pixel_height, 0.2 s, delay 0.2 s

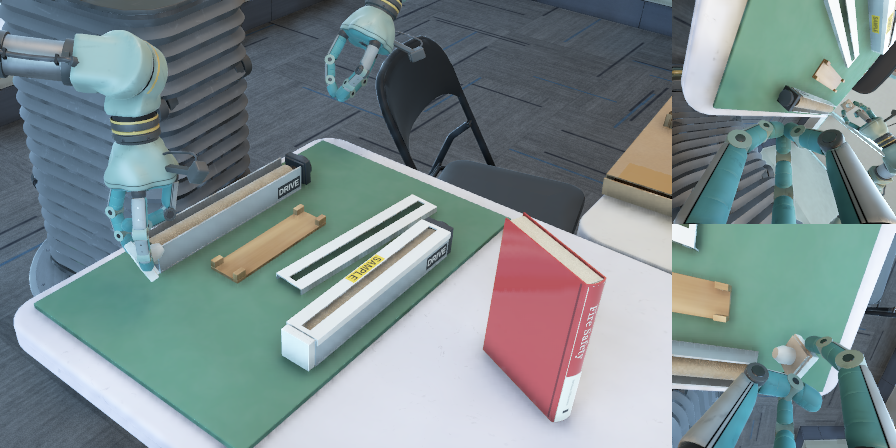R -229 638 867, 6 98 -19, -84 -5 -54, 49, tips 0 28 102, 29 20 151, -29 19 149. L 21 593 1256, -43 73 -53, 44 -34 -83, 0, tips 0 7 146, 7 -4 147, -6 -4 147. Camera 727, 1 57 82, 100 -2 0

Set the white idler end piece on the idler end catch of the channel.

R136234075489480534485i496498499m504499499 L339090135500500500501t500497499i496502497m505502497
